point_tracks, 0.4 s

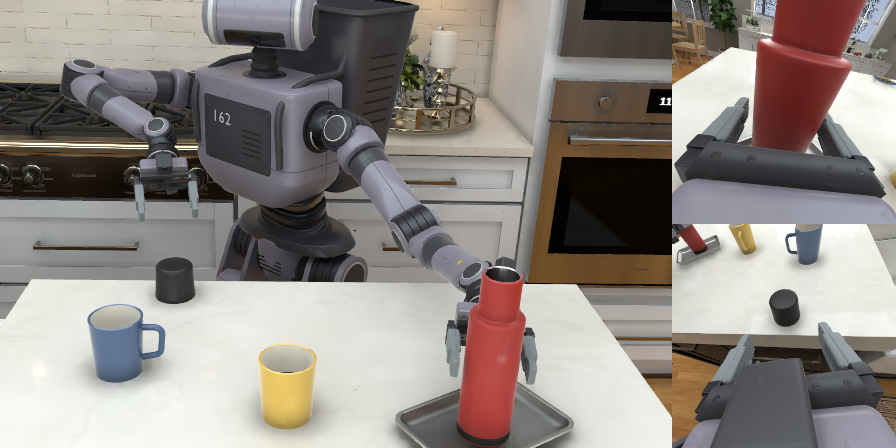R -334 -26 1602, 21 79 -58, -97 8 -25, 94. L 218 200 1116, -10 49 -87, -99 -9 6, 94. Camera 722, 4 -92 -38
0: (162.4, 165.0, 1.672)
1: (196.2, 208.0, 1.617)
2: (138.3, 212.1, 1.588)
10: (486.0, 315.9, 1.220)
11: (450.6, 362.7, 1.119)
12: (533.2, 370.7, 1.112)

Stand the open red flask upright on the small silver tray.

0: (162.4, 165.0, 1.672)
1: (196.2, 208.0, 1.617)
2: (138.3, 212.0, 1.588)
10: (484.4, 309.3, 1.235)
11: (449.3, 354.8, 1.134)
12: (530.9, 362.7, 1.127)
